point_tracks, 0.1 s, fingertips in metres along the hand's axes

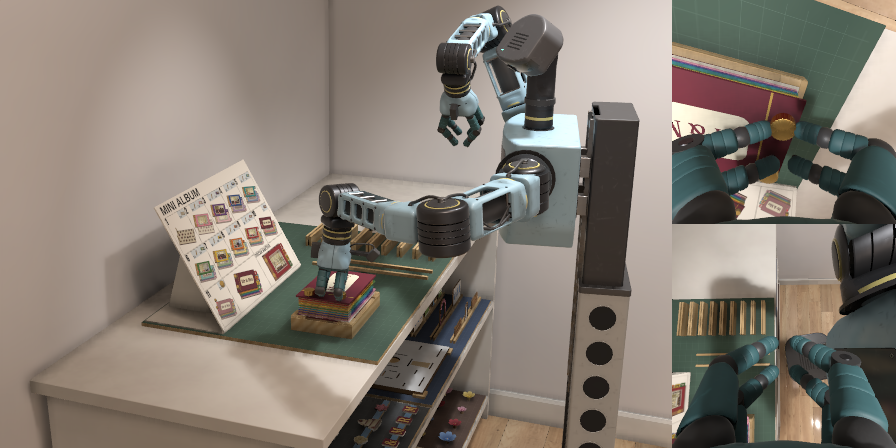R 294 -205 2157, 18 69 70, 93 11 -34, 11, tips 19 -13 130, 19 14 131, -19 14 131, -19 -14 131. L -12 159 1939, -9 94 33, -12 32 -94, 17, tips 19 16 109, 19 -17 109, -19 -12 107, -19 11 106. Base. Camera 1669, 0 -95 -32
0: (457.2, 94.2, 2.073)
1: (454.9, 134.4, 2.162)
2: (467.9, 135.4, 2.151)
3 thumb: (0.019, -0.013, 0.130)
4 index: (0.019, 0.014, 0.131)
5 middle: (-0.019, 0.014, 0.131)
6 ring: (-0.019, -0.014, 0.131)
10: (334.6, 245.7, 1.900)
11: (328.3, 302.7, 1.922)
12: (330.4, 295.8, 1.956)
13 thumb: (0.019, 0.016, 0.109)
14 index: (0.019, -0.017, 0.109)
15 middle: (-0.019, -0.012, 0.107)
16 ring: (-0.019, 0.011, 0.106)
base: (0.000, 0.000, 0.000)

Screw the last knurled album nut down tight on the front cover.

0: (457.2, 94.2, 2.072)
1: (455.0, 134.4, 2.162)
2: (468.0, 135.5, 2.151)
5 middle: (-0.019, 0.013, 0.131)
6 ring: (-0.019, -0.013, 0.131)
10: (335.2, 245.2, 1.902)
11: (328.0, 299.6, 1.937)
12: (332.8, 296.1, 1.954)
13 thumb: (0.019, 0.013, 0.107)
14 index: (0.019, -0.011, 0.106)
15 middle: (-0.019, -0.012, 0.106)
